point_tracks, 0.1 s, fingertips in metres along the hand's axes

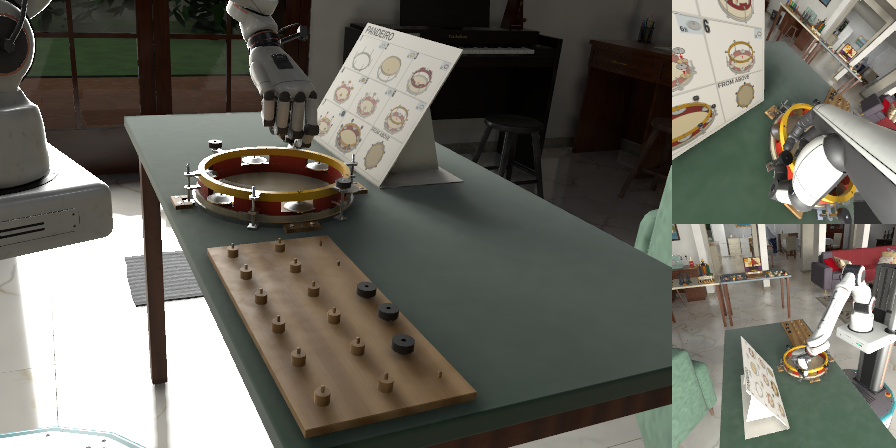R -91 -156 1340, -7 92 38, 56 35 -75, 14, tips 25 41 154, 25 91 156, 9 62 103, -14 58 87, -31 55 80. Base. Camera 426, 6 -92 -38
0: (292.3, 85.2, 1.294)
1: (285.4, 142.9, 1.353)
2: (294.1, 147.4, 1.328)
3 thumb: (0.025, 0.041, 0.154)
4 index: (0.025, 0.091, 0.156)
5 middle: (0.009, 0.062, 0.103)
6 ring: (-0.014, 0.058, 0.087)
7 little: (-0.031, 0.055, 0.080)
base: (0.000, 0.000, 0.000)

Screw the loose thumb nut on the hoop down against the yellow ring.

0: (292.1, 84.7, 1.294)
1: (283.1, 143.2, 1.347)
2: (297.2, 146.3, 1.331)
5 middle: (0.009, 0.061, 0.104)
6 ring: (-0.014, 0.058, 0.090)
7 little: (-0.030, 0.055, 0.082)
